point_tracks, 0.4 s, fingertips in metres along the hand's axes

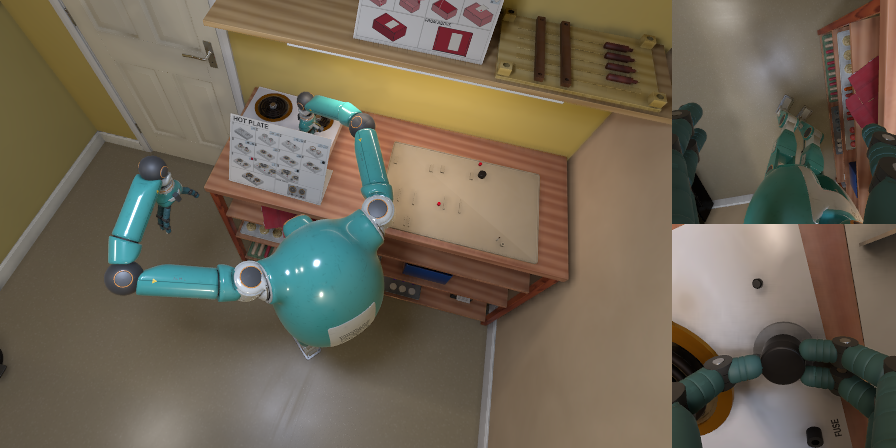R -122 -383 1744, -1 43 90, -55 75 -37, 25, tips 0 -24 129, 12 19 130, -12 19 131. L -507 -42 1269, -3 46 89, 51 -75 41, 126, tips 0 75 145, 12 -74 147, -12 -74 147. Base. Camera 2313, 3 -46 -89
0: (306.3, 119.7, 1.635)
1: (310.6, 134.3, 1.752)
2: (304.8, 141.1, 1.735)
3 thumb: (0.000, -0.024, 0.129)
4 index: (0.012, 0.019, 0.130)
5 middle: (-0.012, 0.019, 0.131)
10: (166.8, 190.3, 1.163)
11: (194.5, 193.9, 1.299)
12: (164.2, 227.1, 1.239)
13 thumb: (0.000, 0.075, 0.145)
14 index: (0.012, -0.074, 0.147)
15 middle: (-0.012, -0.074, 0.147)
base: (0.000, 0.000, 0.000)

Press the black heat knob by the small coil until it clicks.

0: (306.2, 120.1, 1.637)
1: (311.2, 133.9, 1.755)
2: (304.3, 142.0, 1.735)
3 thumb: (0.000, -0.029, 0.129)
4 index: (0.012, 0.024, 0.130)
5 middle: (-0.012, 0.024, 0.131)
10: (166.8, 190.3, 1.164)
11: (194.5, 193.9, 1.300)
12: (164.3, 227.1, 1.240)
